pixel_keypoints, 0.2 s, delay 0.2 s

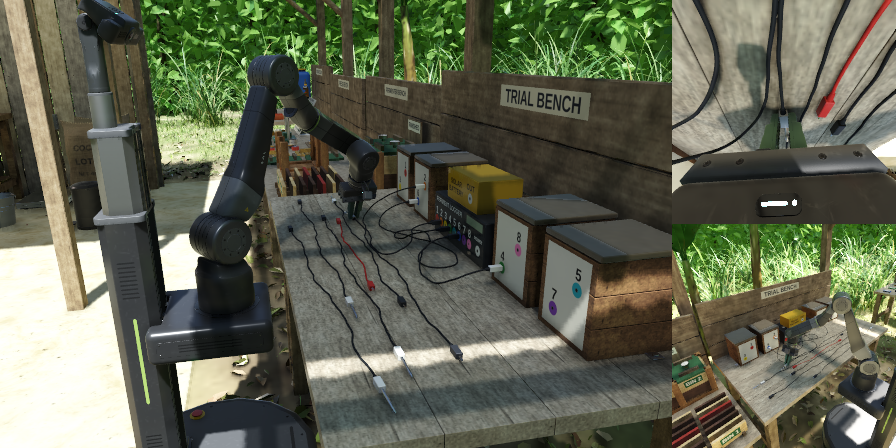R 57 -32 1720, -11 75 65, -94 13 -31, 12. Base. Camera 512, -3 -95 -30

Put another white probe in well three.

R524430481522474481516475483
